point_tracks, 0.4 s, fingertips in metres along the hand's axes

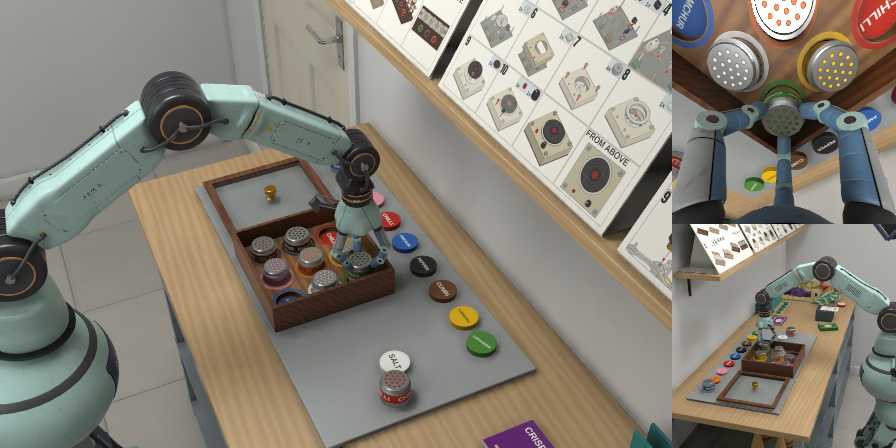R 49 68 1685, 5 78 63, 78 -42 46, 43, tips 0 -30 146, 24 14 146, -26 15 146. Base. Camera 2052, -5 -78 -62
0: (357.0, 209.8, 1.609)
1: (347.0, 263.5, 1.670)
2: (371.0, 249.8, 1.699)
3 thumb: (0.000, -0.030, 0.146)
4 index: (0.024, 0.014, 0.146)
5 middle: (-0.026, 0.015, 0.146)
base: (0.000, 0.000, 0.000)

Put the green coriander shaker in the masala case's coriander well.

0: (356.9, 215.4, 1.619)
1: (350.2, 267.2, 1.683)
2: (368.5, 256.7, 1.705)
3 thumb: (0.000, -0.016, 0.141)
4 index: (0.006, 0.003, 0.138)
5 middle: (-0.007, 0.002, 0.137)
